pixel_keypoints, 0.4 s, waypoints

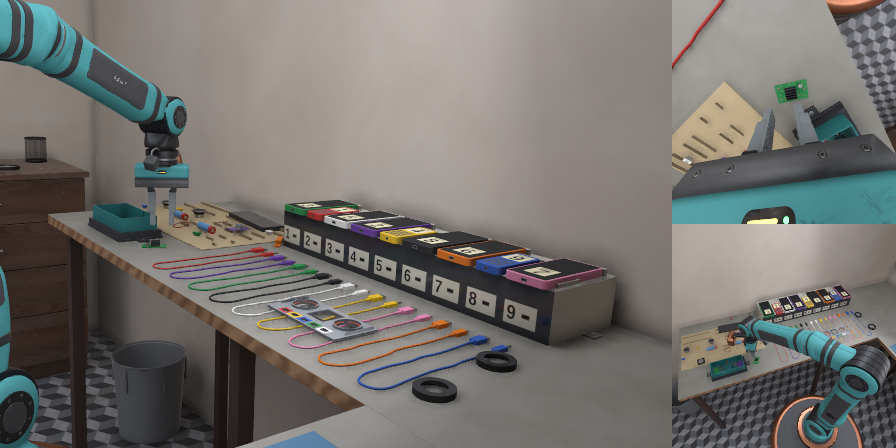R -379 -10 1484, -5 98 20, -97 -1 -22, 28. Camera 360, 5 -98 -20

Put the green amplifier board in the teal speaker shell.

R320418496332500496308499496
